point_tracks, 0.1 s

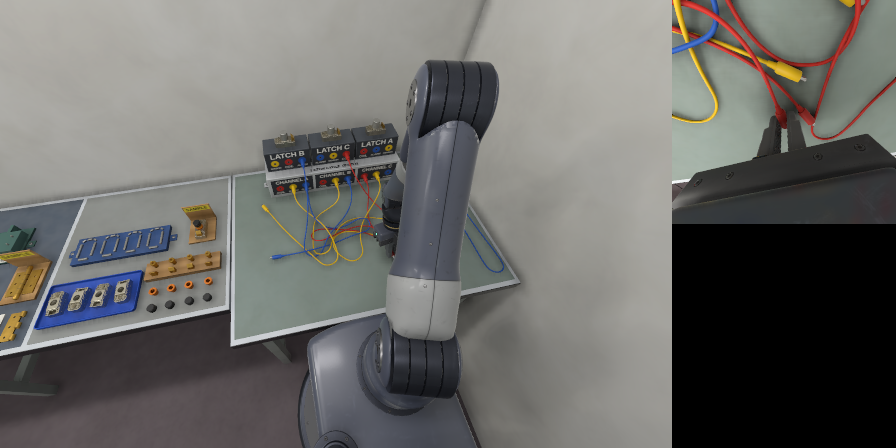R 173 87 829, 8 72 69, 93 -30 21, 11. Base. Camera 753, 0 -57 -82
0: (393.8, 223.1, 0.747)
1: (386.4, 252.7, 0.826)
2: (395.4, 249.5, 0.832)
base: (0.000, 0.000, 0.000)

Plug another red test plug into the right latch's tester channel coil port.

0: (388.7, 216.8, 0.731)
1: (384.5, 247.0, 0.812)
2: (390.0, 244.2, 0.817)
